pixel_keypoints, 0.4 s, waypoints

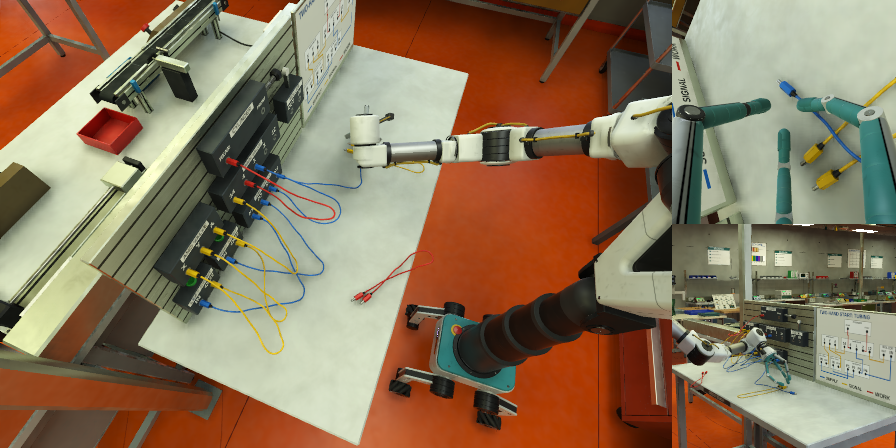R 98 -333 1161, 8 -28 96, -10 95 29, 35, tips 0 -24 200, 20 12 200, -21 12 199. Base. Camera 899, 2 -49 -87

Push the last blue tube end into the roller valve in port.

R532351539532344538531360533t500510498i489494498m511494498 B500500500
